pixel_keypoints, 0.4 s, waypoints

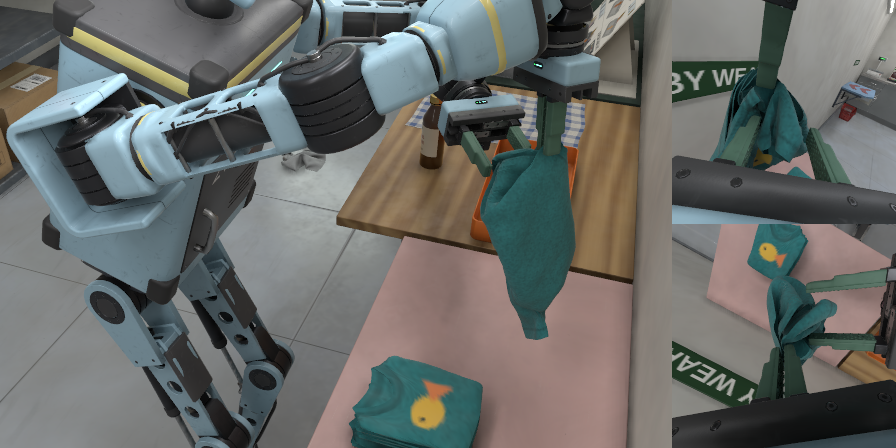R 275 -104 934, 6 89 46, -35 -41 84, 4. L 233 -83 987, 24 71 -66, -97 14 -21, 55. Base. Camera 1703, 0 -80 -60

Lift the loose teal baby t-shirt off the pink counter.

R718241500715383502706376498 L635330499651412503681407496 B500500500
